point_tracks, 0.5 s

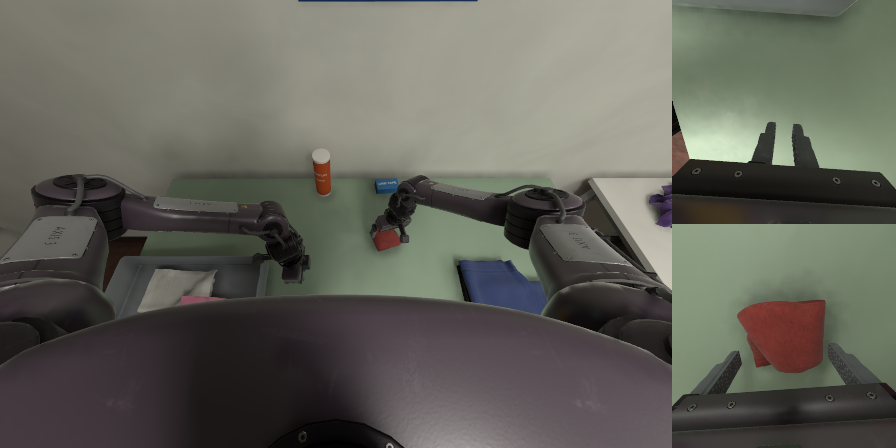R 200 28 876, -1 40 91, -96 24 -12, 109. L -112 159 717, 7 52 85, 1 -85 52, 20. Base. Head 0 62. Camera 842, 0 -47 -89
0: (393.8, 216.9, 0.766)
1: (401.4, 226.1, 0.884)
2: (370.4, 234.2, 0.868)
10: (291.1, 258.1, 0.614)
11: (300.7, 266.6, 0.727)
12: (299.5, 278.7, 0.706)
base: (0.000, 0.000, 0.000)
head: (0.001, 1.082)

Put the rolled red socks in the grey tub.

0: (393.5, 217.5, 0.770)
1: (401.0, 226.4, 0.888)
2: (370.2, 234.5, 0.872)
10: (291.1, 258.2, 0.614)
11: (300.7, 266.6, 0.727)
12: (299.5, 278.8, 0.706)
